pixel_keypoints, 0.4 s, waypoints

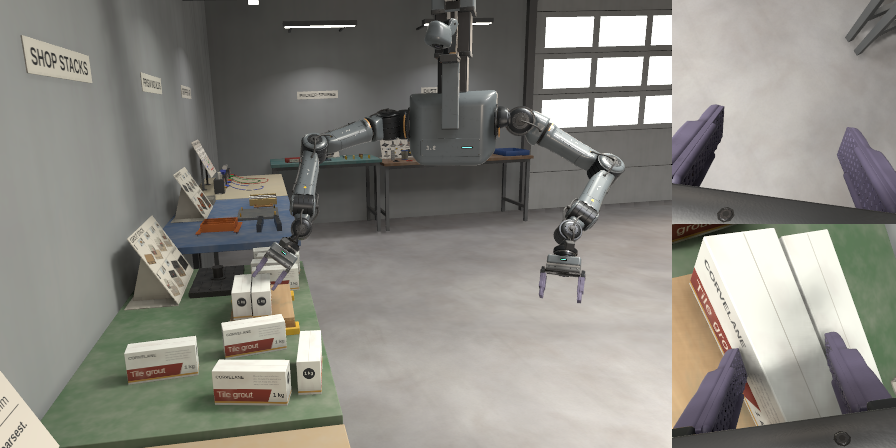R -233 185 1683, -56 81 -17, -82 -57 -2, 65. L 676 216 1551, -27 90 -35, -88 -7 48, 94. Base. Camera 688, -4 -97 -22

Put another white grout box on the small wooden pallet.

R454526504445582504424560506 L726551500 B500500500
